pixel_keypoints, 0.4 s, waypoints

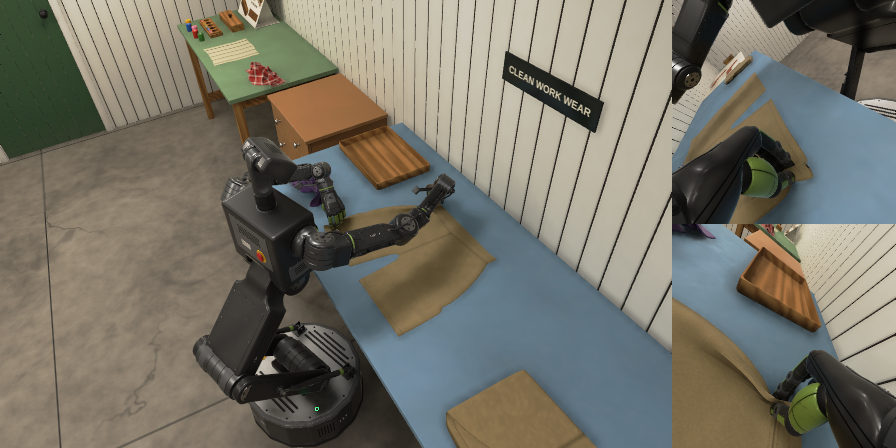R 391 -74 2125, 9 72 69, -10 -68 73, 2, tips 16 29 124, 21 44 124, 8 47 125, -13 47 122, -28 49 110. L -16 2 2097, 10 75 65, -35 -59 73, 0, tips 16 -40 125, 23 -54 125, 3 -54 126, -13 -48 122, -28 -49 109. Base. Camera 1419, -9 -74 -67

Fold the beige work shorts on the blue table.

R595434494595469497594467493t502531488i498486493m498492495r500500500l500500500 L492460492494492493496496493t503467484i497517492m501511495r500501500l500499500 B500500500
